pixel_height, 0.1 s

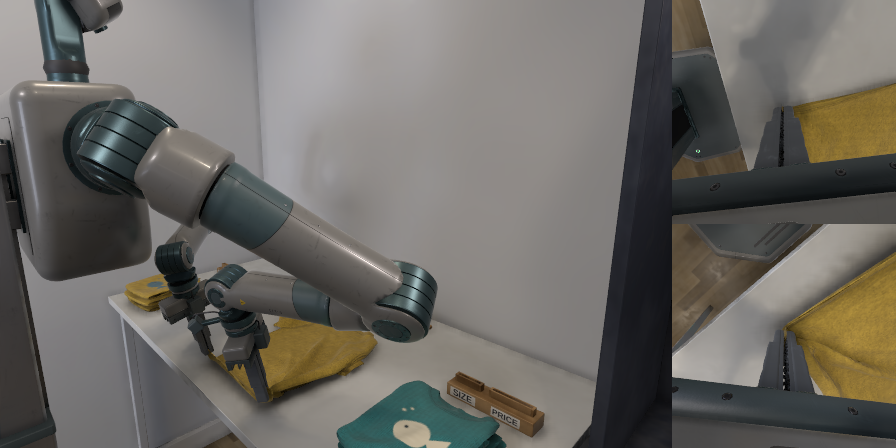R -165 545 803, 17 98 15, 6 -16 99, 3. L -340 544 999, 16 98 15, 73 -22 65, 2. Base. Camera 582, 0 22 98, 100 2 0

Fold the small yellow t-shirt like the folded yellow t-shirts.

R258399026498499501515 L203352026499499502510 B500500500
